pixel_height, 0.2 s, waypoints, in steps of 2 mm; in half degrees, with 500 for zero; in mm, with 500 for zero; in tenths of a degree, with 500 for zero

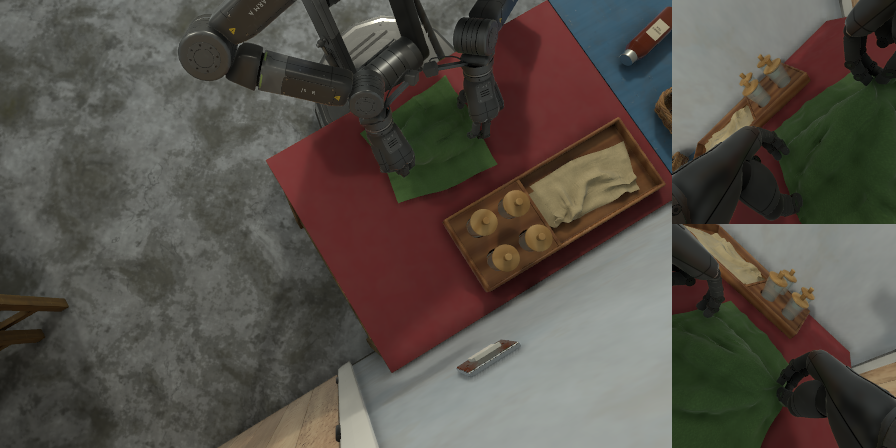R 131 1228 349, -1 100 2, 60 2 -80, 0, tips 17 52 121, 23 67 125, 6 61 125, -10 43 56, -22 42 51. L 301 1239 446, 0 100 2, -39 -2 92, 56, tips 15 -11 124, 24 -82 126, 6 -82 125, -10 -40 66, -22 -39 59. Base. Camera 2057, 0 99 16, 100 0 0

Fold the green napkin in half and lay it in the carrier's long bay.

R394157415500496500500t501514493i499492498m500491496r500500500l501499500 L463119408499504500501t500501500i500501500m500500500r500499500l500500500 B500500500
